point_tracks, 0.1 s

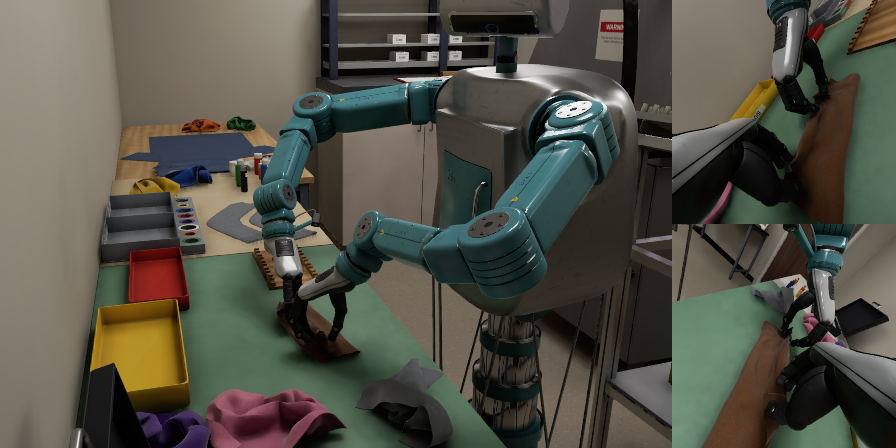R -88 164 1300, 0 95 31, 19 30 -93, 25, tips 16 29 123, 21 67 124, 4 71 125. L -28 196 1180, 0 95 31, 99 4 -15, 27, tips 15 -26 124, 21 -68 125, 4 -68 125. Base. Camera 589, 0 -95 -31
0: (288.9, 249.1, 1.264)
1: (288.9, 301.6, 1.321)
2: (291.8, 311.1, 1.280)
3: (0.016, 0.029, 0.123)
4: (0.021, 0.067, 0.124)
5: (0.004, 0.071, 0.125)
10: (318.6, 270.3, 1.143)
11: (332.4, 333.6, 1.176)
12: (306.4, 331.8, 1.183)
13: (0.015, -0.026, 0.124)
14: (0.021, -0.068, 0.125)
15: (0.004, -0.068, 0.125)
base: (0.000, 0.000, 0.000)

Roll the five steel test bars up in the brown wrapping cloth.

0: (288.8, 248.9, 1.265)
1: (289.3, 302.9, 1.316)
2: (291.2, 309.2, 1.288)
3: (0.017, 0.039, 0.121)
4: (0.021, 0.060, 0.123)
5: (0.004, 0.065, 0.124)
10: (318.6, 270.3, 1.143)
11: (330.2, 333.5, 1.177)
12: (308.6, 332.0, 1.183)
13: (0.015, -0.030, 0.124)
14: (0.021, -0.064, 0.125)
15: (0.004, -0.064, 0.125)
